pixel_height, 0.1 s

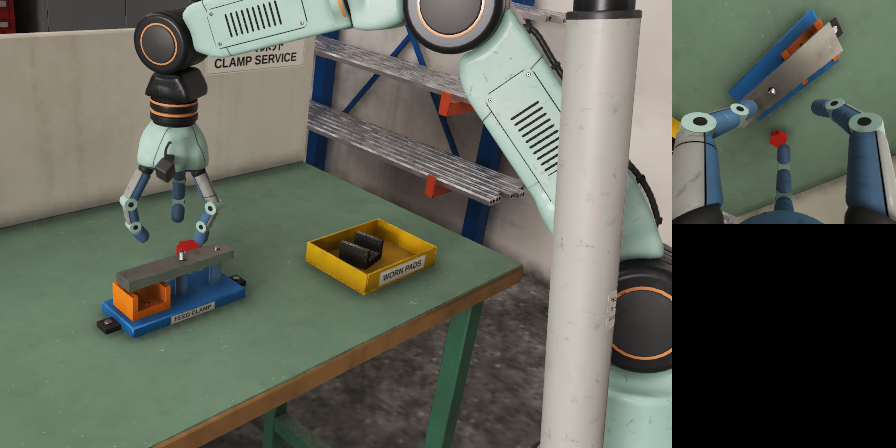R -176 433 889, 1 100 0, -91 1 42, 70, tips 0 -43 147, 38 22 147, -38 22 147. Base. Camera 536, 4 42 91, 99 -11 0

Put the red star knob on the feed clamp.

R177218102500460500482t500509499i491495499m510495499
